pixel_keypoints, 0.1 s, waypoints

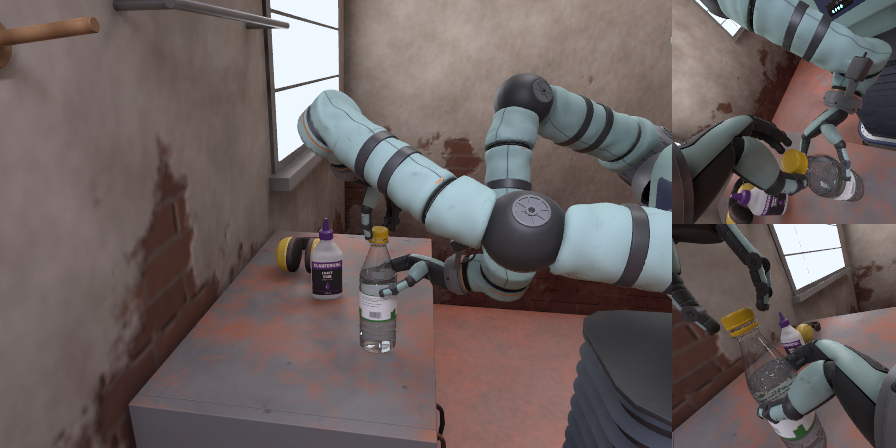R 76 99 801, -92 40 -3, -17 -32 93, 50, tips 13 7 105, 17 70 105, 3 70 105. L 70 7 769, 1 94 33, -67 26 -70, 40, tips 13 -13 105, 21 -65 106, 5 -65 106. Camera 1383, -1 -94 -33

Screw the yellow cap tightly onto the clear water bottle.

R607544499548597509539575492t501527495i500483497m500490498 L542396501531512503551498499t500499500i500499500m500500500
